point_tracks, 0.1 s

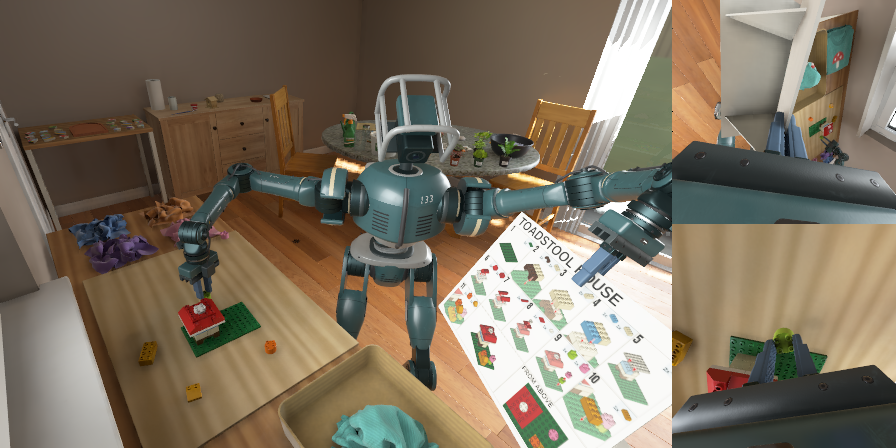R -398 204 1118, -3 87 50, 44 -44 78, 25. L 437 98 655, -52 78 35, -84 -38 -39, 3. Base. Camera 828, 3 -86 -50
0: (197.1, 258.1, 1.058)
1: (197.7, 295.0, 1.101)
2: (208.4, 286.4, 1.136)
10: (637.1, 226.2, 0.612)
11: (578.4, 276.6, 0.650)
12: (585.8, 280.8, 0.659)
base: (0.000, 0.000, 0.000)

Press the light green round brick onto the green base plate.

0: (213.1, 258.2, 1.050)
1: (213.5, 293.8, 1.099)
2: (223.0, 288.2, 1.122)
10: (637.6, 225.8, 0.612)
11: (579.1, 276.4, 0.651)
12: (585.6, 280.1, 0.658)
